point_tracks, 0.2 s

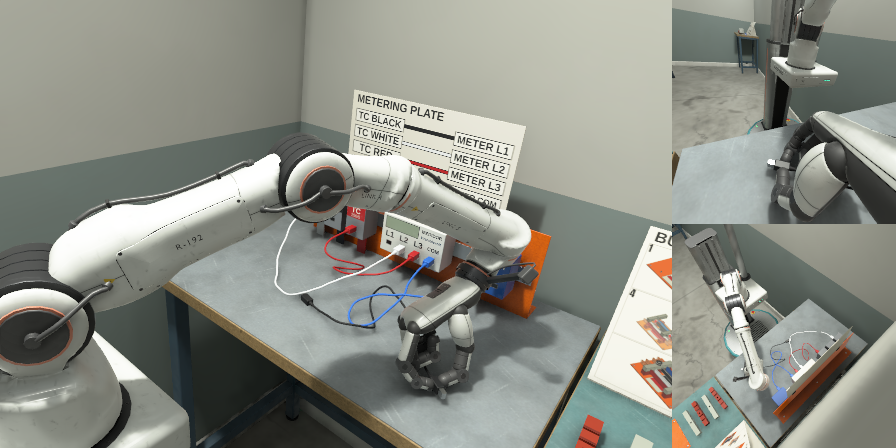R 167 281 829, -1 100 -1, -98 -1 -18, 0, tips 25 51 154, 27 80 157, 9 64 89, -14 61 80, -31 59 72. Base. Camera 596, 8 -90 -42
0: (433.3, 317.8, 0.830)
1: (438.6, 388.1, 0.831)
2: (427.4, 388.8, 0.828)
3: (0.025, 0.051, 0.154)
4: (0.027, 0.080, 0.157)
5: (0.009, 0.064, 0.089)
6: (-0.014, 0.061, 0.080)
7: (-0.031, 0.059, 0.072)
base: (0.000, 0.000, 0.000)

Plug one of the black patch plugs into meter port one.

0: (431.4, 319.8, 0.829)
1: (435.7, 390.2, 0.830)
2: (424.5, 390.6, 0.827)
3: (0.026, 0.061, 0.150)
4: (0.029, 0.067, 0.150)
6: (-0.014, 0.061, 0.079)
7: (-0.030, 0.059, 0.072)
